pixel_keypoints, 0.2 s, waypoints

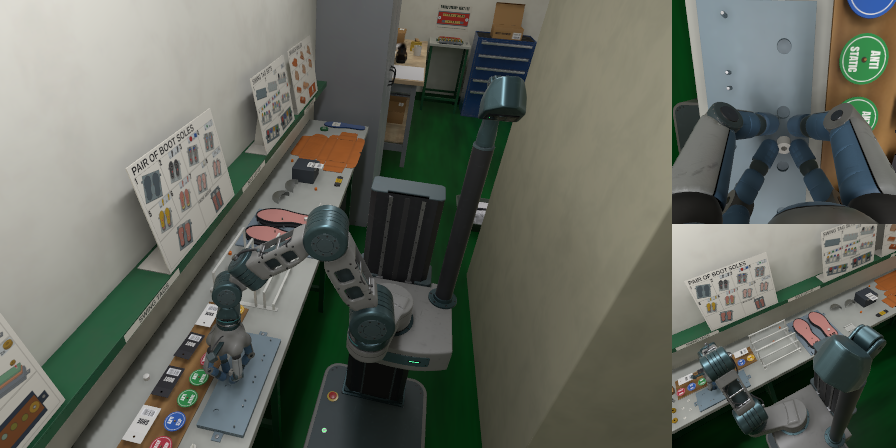R -281 393 1103, -9 91 40, -57 -38 73, 23, tips 0 -20 156, 18 0 155, 0 21 157, -21 0 157. Base. Camera 1855, 5 -82 -56

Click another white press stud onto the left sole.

R396658518396723504391715495t500499500i501500500m500495498r503500498 B500500500
